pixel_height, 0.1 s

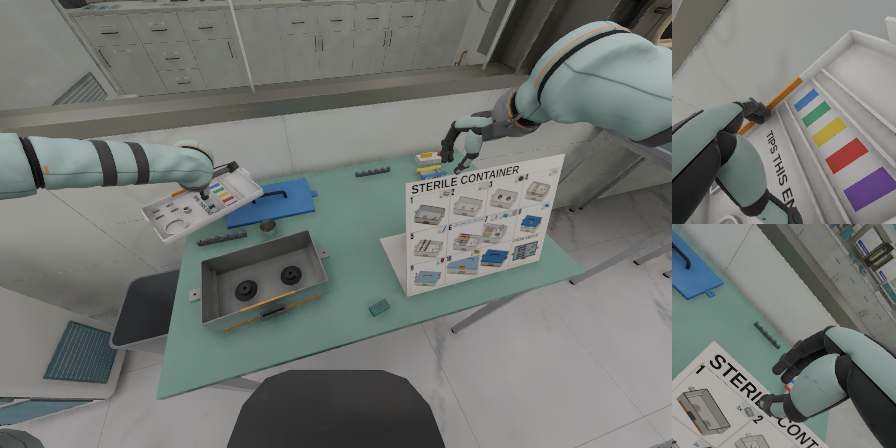R 225 263 361, 0 100 0, -25 0 97, 23, tips 13 21 105, 18 57 106, 4 57 106. L -357 451 441, 0 100 -1, 79 0 -61, 81, tips 0 22 94, 18 -110 89, 4 -111 91. Base. Head 0 44. Camera 582, 0 78 62, 100 0 0

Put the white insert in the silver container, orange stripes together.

R452162319500500500499t500500500i500500500 L207200132500500500500t512529467i503485484m499478481 B500500500
